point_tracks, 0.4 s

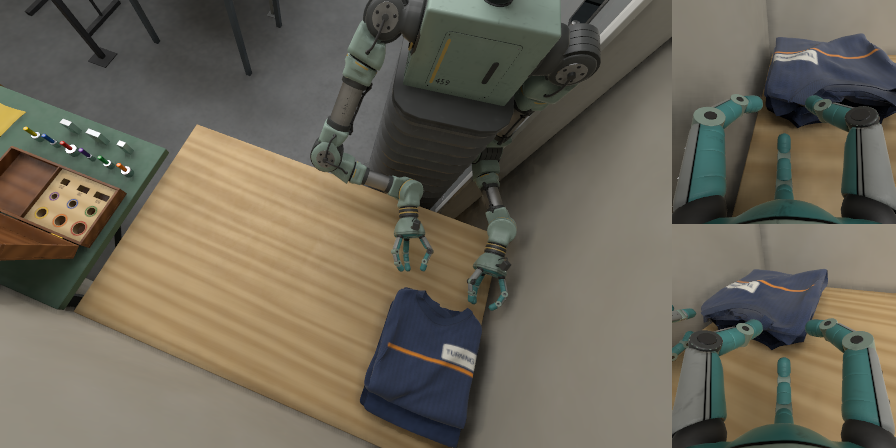R 227 130 931, 0 99 -15, -87 8 50, 56, tips 0 -36 147, 31 18 147, -31 18 147. L 438 236 934, -36 93 -12, -82 -37 -43, 56, tips 0 36 147, 31 -18 147, -31 -18 146. Base. Camera 1822, 4 -33 -94
0: (408.1, 226.6, 0.948)
1: (422.1, 265.6, 0.912)
2: (397.5, 265.7, 0.950)
3: (0.000, -0.036, 0.147)
4: (0.031, 0.018, 0.147)
5: (-0.031, 0.018, 0.147)
10: (490.0, 263.1, 0.947)
11: (470.5, 296.8, 0.917)
12: (485.9, 303.3, 0.950)
13: (0.000, 0.036, 0.147)
14: (0.031, -0.018, 0.147)
15: (-0.031, -0.018, 0.146)
base: (0.000, 0.000, 0.000)

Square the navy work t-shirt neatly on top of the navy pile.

0: (407.6, 226.3, 0.952)
1: (420.9, 265.3, 0.918)
2: (396.1, 264.9, 0.953)
10: (490.0, 263.1, 0.948)
11: (470.4, 296.8, 0.917)
12: (485.9, 303.3, 0.950)
15: (-0.031, -0.018, 0.147)
